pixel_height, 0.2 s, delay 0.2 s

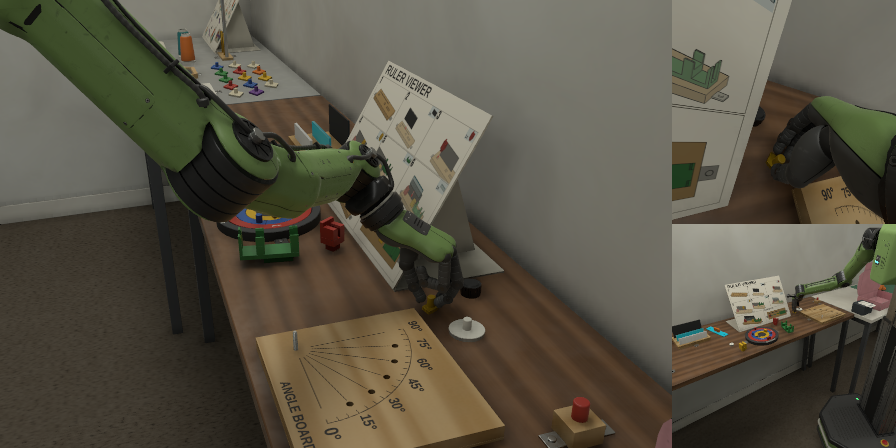R 127 523 879, 7 100 -2, 95 -7 -30, 13, tips 15 32 124, 24 59 126, 6 59 125, -10 40 66. Base. Camera 548, -1 42 91, 100 2 0

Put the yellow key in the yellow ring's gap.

R430294025500500500489t500503500i500492500m500492500r500500500 B500500500
